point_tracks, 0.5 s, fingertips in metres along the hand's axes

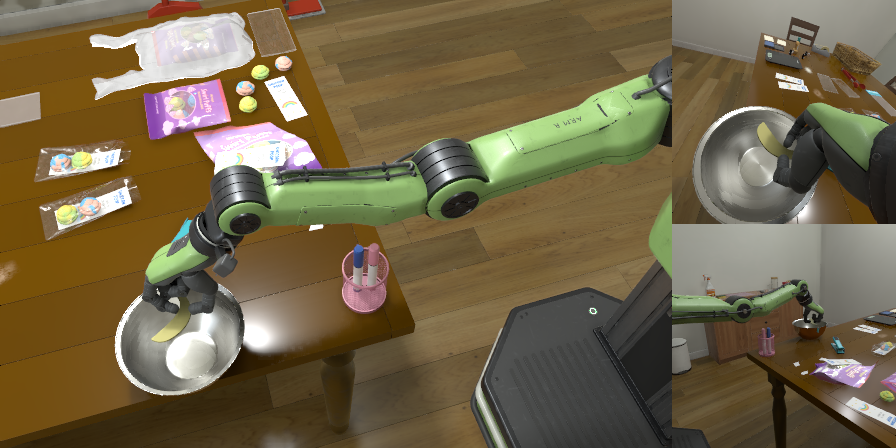R -216 128 851, 4 78 62, -99 -5 12, 6, tips 17 32 106, 18 61 108, 6 44 65, -10 42 57. Camera 844, -1 -59 -81
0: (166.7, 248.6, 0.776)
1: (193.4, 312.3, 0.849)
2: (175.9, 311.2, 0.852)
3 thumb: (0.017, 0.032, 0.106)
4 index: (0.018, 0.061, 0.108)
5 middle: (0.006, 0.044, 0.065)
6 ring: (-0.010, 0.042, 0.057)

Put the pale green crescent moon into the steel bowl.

0: (174.4, 287.4, 0.813)
1: (196.9, 345.3, 0.886)
2: (183.9, 344.7, 0.888)
3 thumb: (0.018, 0.034, 0.105)
4 index: (0.018, 0.057, 0.106)
5 middle: (0.006, 0.044, 0.064)
6 ring: (-0.010, 0.042, 0.058)
